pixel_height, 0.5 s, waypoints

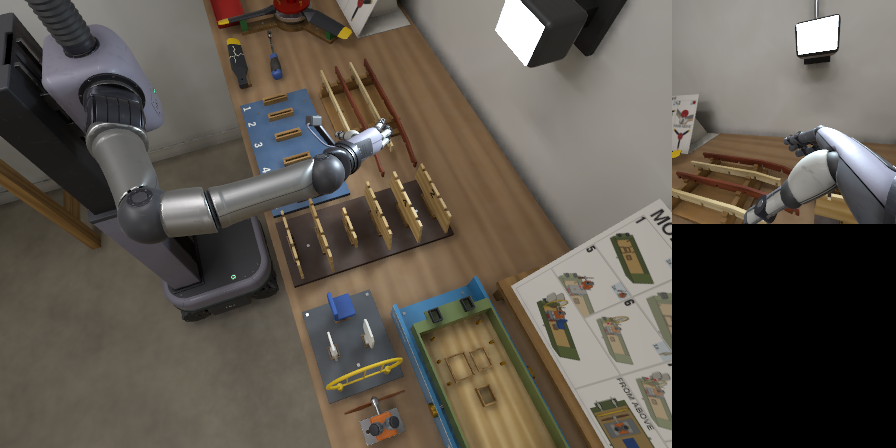R 29 639 570, -13 56 82, 98 -8 21, 81, tips 13 -10 103, 18 89 104, 3 90 105, -11 90 102. Base. Camera 843, -3 88 47, 100 4 0

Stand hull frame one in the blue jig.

R381171157438513501500t500500500 B500500500
